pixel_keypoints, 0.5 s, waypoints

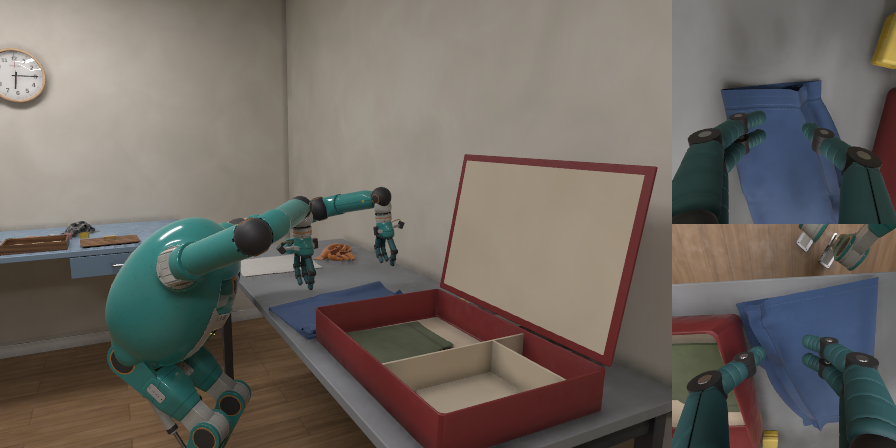R -91 179 1536, 7 97 22, -42 -17 89, 40, tips 0 -29 146, 12 28 147, -12 28 147. L 189 130 1808, 12 96 23, 42 16 -89, 39, tips 0 29 145, 12 -28 147, -12 -28 147. Base. Camera 608, 0 -98 -18

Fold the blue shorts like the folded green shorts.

R513560552520618549506609547t500500500i500500500m500500500 L560540501566592497552584498t500500500i500500500m500500500 B500500500
